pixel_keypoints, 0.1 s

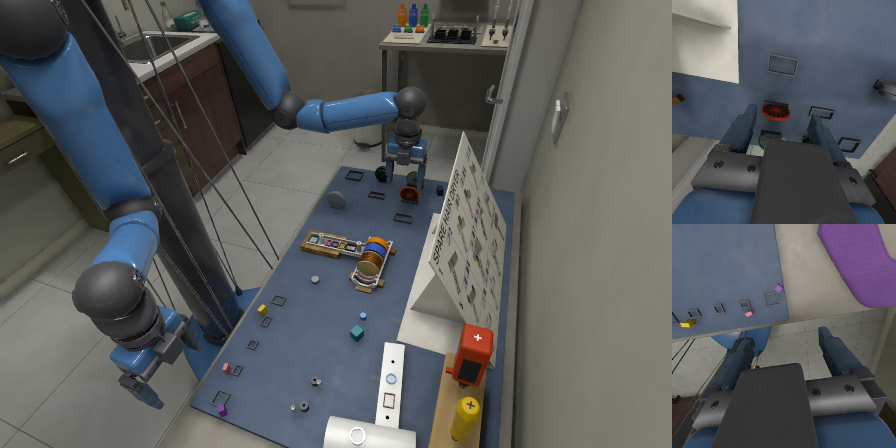R -273 249 626, 8 73 67, -35 65 -67, 94. L 191 -121 1028, 7 74 67, -93 -19 31, 74. Base. Camera 1566, -8 -73 -68

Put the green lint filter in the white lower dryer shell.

R309661500 L578359535559411532591419533 B500500500
